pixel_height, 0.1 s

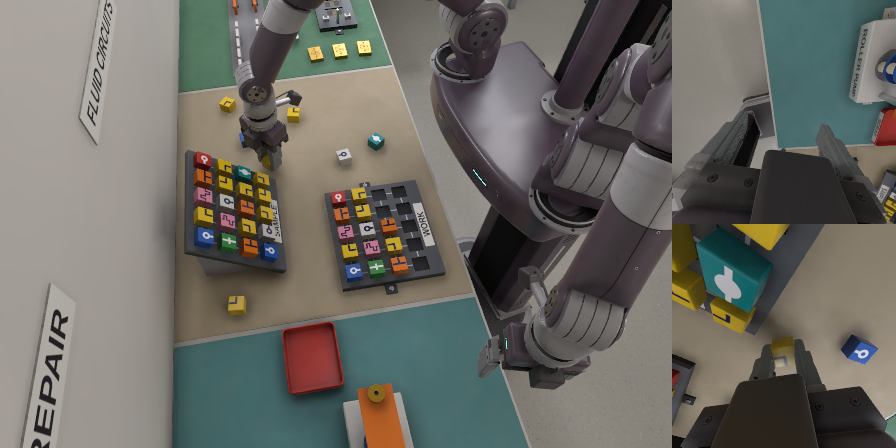R -170 832 714, 0 100 0, -79 0 62, 29. L 254 701 195, 0 100 1, -100 0 9, 94. Base. Camera 868, -2 84 54, 100 2 0

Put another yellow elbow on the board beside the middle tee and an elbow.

R272151067500503500471 L519368167500500500500 B500500500
